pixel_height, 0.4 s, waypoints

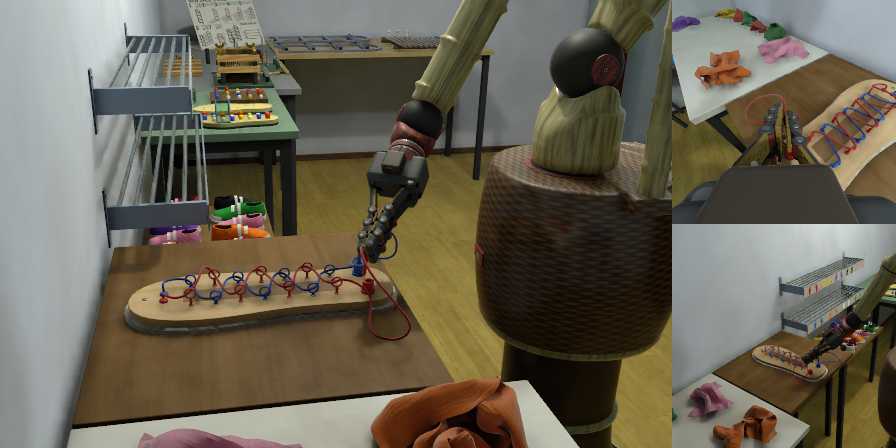R 55 441 1021, -35 53 -78, -91 1 41, 2. Camera 556, 0 37 93, 100 -1 0

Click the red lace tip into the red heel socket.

R367244114498500502498
